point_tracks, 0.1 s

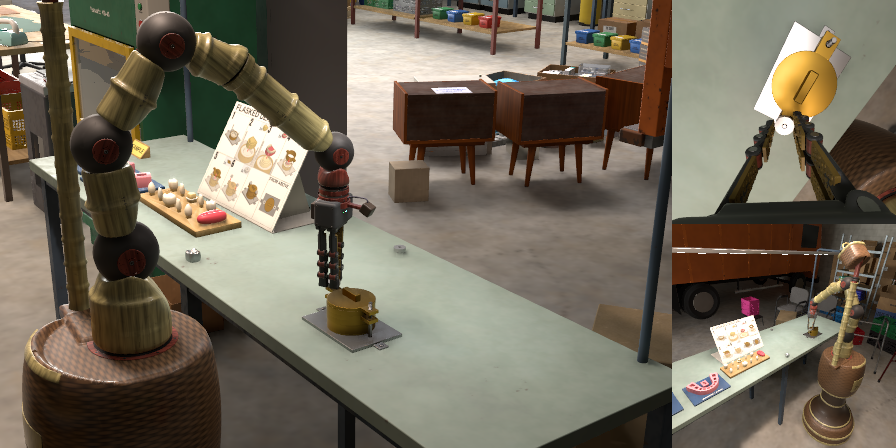R -6 111 2084, -1 94 35, -42 31 -85, 29. Base. Camera 1786, 0 -94 -35
0: (332.7, 222.2, 2.043)
1: (337.0, 270.2, 2.106)
2: (327.3, 278.3, 2.063)
base: (0.000, 0.000, 0.000)

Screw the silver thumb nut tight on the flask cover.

0: (332.6, 222.3, 2.044)
1: (339.4, 272.4, 2.095)
2: (324.7, 276.4, 2.074)
